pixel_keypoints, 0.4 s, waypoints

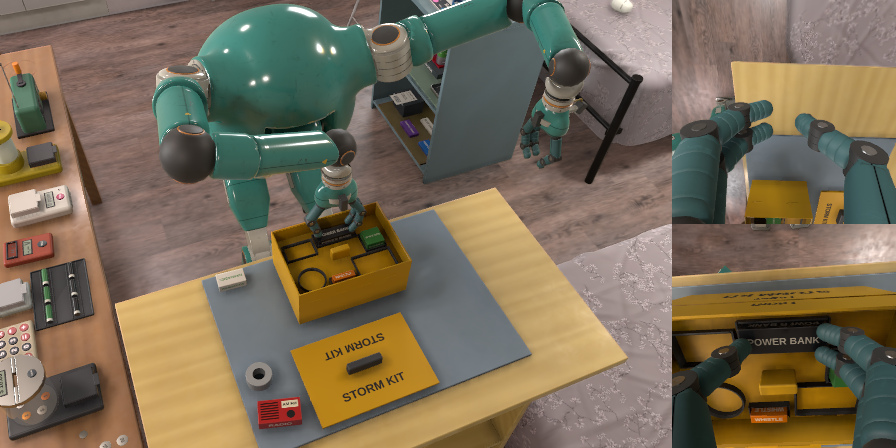R -3 7 1399, -3 64 76, 93 -27 26, 58, tips 0 -38 145, 12 37 146, -12 36 146. L 439 -147 1405, -2 64 76, 37 72 -59, 19, tips 0 19 145, 12 -18 146, -12 -17 147. Base. Camera 1893, 3 -64 -76

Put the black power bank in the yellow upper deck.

R500435487479500486516485489t500497501i500506501m500507501 L714335500705409498693388501t500500500i500500500m500500500
